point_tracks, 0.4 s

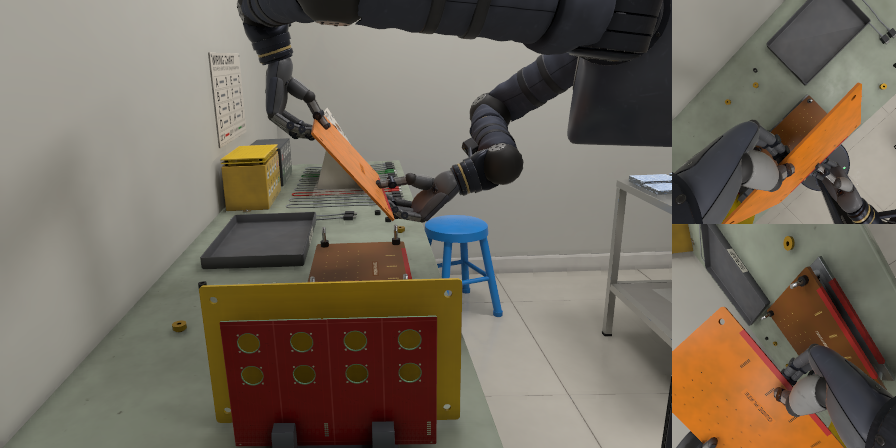R 84 -66 1009, -97 -18 -18, -25 82 51, 0, tips 16 40 123, 20 56 124, 5 53 125, -13 52 122, -28 52 109. L -27 -172 967, 80 59 14, 59 -69 -42, 0, tips 16 -40 124, 22 -54 125, 7 -52 125, -12 -48 121, -28 -50 109. Base. Camera 448, -5 -96 -29
0: (440.3, 199.8, 1.031)
1: (381.8, 182.8, 1.004)
2: (378.6, 192.0, 1.014)
3: (0.016, 0.040, 0.123)
4: (0.020, 0.056, 0.124)
5: (0.005, 0.053, 0.125)
6: (-0.013, 0.052, 0.122)
7: (-0.028, 0.052, 0.109)
10: (264.8, 83.9, 0.950)
11: (322.9, 121.7, 0.962)
12: (316.4, 130.4, 0.971)
13: (0.016, -0.040, 0.124)
14: (0.022, -0.054, 0.125)
15: (0.007, -0.052, 0.125)
16: (-0.012, -0.048, 0.121)
17: (-0.028, -0.050, 0.109)
base: (0.000, 0.000, 0.000)

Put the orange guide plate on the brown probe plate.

0: (447.1, 199.5, 1.025)
1: (385.9, 189.3, 1.005)
2: (383.9, 198.6, 1.016)
3: (0.021, 0.080, 0.099)
4: (0.019, 0.035, 0.114)
5: (0.005, 0.039, 0.118)
6: (-0.011, 0.044, 0.118)
7: (-0.027, 0.052, 0.109)
10: (263.8, 95.4, 0.952)
11: (321.1, 133.9, 0.968)
12: (314.4, 142.3, 0.977)
13: (0.015, -0.078, 0.100)
14: (0.019, -0.030, 0.111)
15: (0.005, -0.040, 0.118)
16: (-0.012, -0.044, 0.119)
